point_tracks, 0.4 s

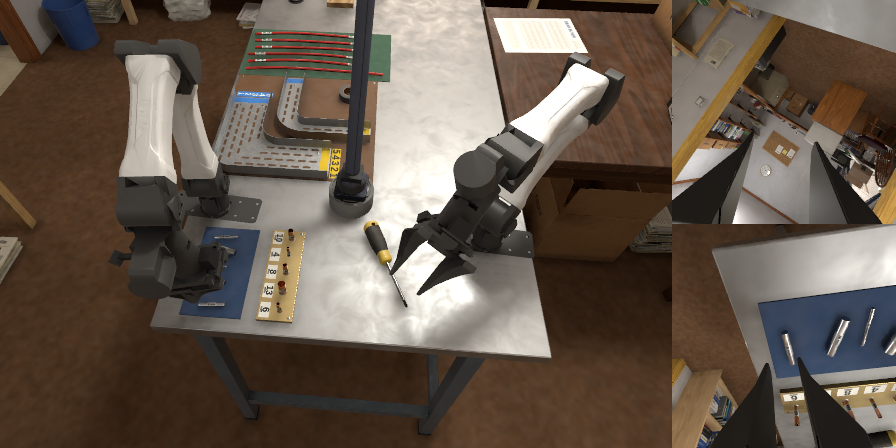R -263 127 844, 26 59 76, 1 -79 61, 25. L 118 91 752, -58 81 -7, 81 59 4, 53. Camera 814, 0 -59 -80
0: (155.4, 257.4, 0.752)
1: (189.5, 303.1, 0.830)
2: (194.4, 281.3, 0.858)
10: (448.5, 219.3, 0.761)
11: (424.9, 291.3, 0.753)
12: (389.2, 265.3, 0.751)

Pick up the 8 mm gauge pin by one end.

0: (157.8, 260.2, 0.760)
1: (191.5, 305.2, 0.837)
2: (196.3, 283.6, 0.865)
10: (442.6, 218.0, 0.764)
11: (419.6, 289.8, 0.758)
12: (383.9, 264.4, 0.755)
